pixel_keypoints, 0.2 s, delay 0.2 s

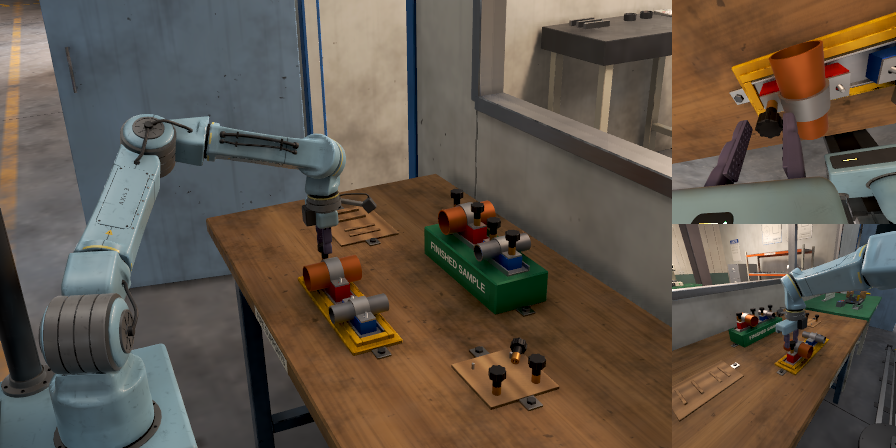R -19 47 1547, 6 91 41, 29 38 -88, 37. Base. Camera 774, -6 -91 -41

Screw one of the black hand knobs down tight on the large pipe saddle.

R492450505483527495508532515 B500500500
